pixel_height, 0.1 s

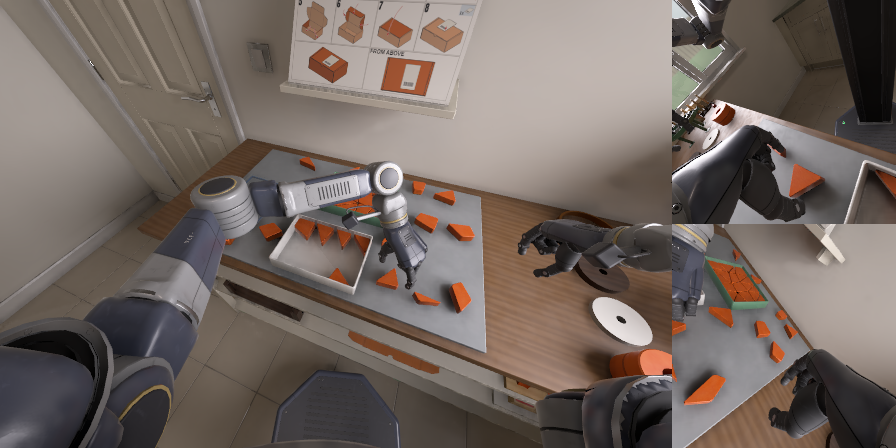R 405 405 240, 0 100 0, -9 0 100, 21, tips 15 21 124, 15 72 126, 6 44 74, -10 40 66, -22 39 59. L 145 496 263, 0 100 0, -59 0 81, 49, tips 15 -3 125, 15 -90 126, 6 -44 74, -10 -40 66, -21 -39 59. Base. Head 5 50. Camera 577, 0 77 64, 100 0 0

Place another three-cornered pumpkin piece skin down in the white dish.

R531260171500500500499t500500500i500501499m500499500r500500500l500500500 L394272073500500500496t500496500i500505500m500500499r500500499l500500500 B500500500
